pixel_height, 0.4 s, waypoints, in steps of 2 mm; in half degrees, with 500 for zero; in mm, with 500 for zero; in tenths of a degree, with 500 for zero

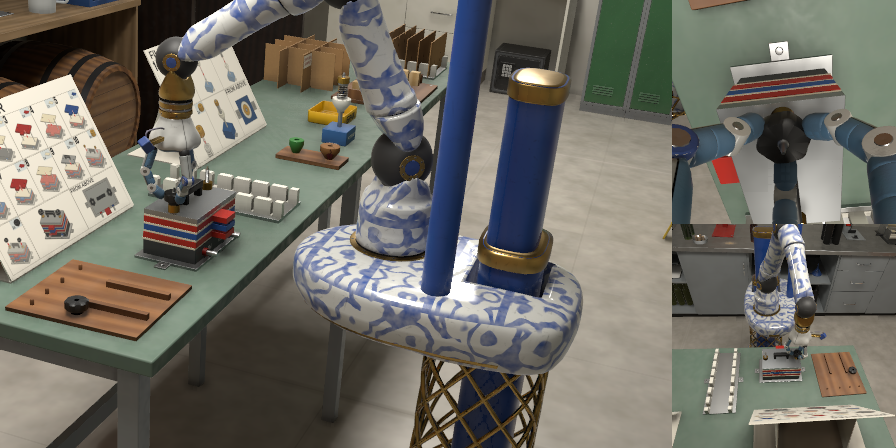R -245 650 1682, 0 100 1, -56 -1 83, 30, tips 0 -24 145, 20 12 146, -19 12 146. Base. Camera 1635, 3 38 93, 100 -8 0

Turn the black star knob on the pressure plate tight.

R174192493501599500485t500520491i476485486m523482485 B500500500
